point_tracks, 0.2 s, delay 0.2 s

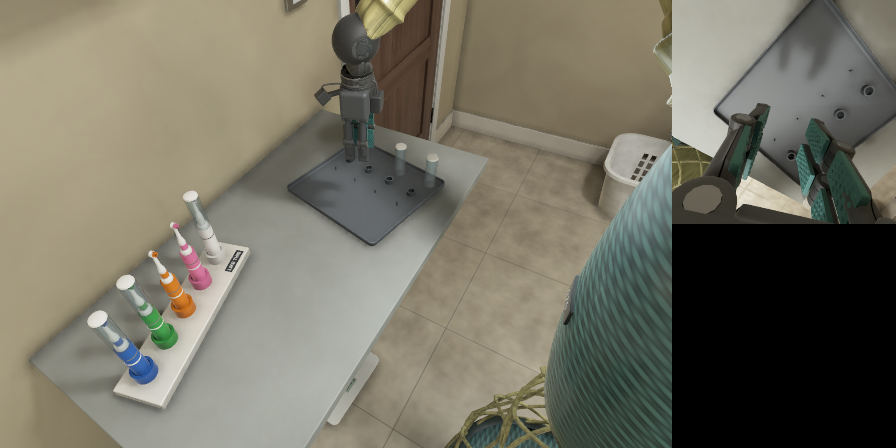R 52 -171 923, 7 69 72, 28 -71 65, 41. Base. Camera 724, -7 -69 -72
0: (356.9, 95.1, 0.837)
1: (355.2, 153.3, 0.903)
2: (362.2, 136.9, 0.943)
base: (0.000, 0.000, 0.000)

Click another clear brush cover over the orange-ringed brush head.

0: (389.2, 85.3, 0.896)
1: (385.4, 140.6, 0.962)
2: (390.7, 125.6, 1.002)
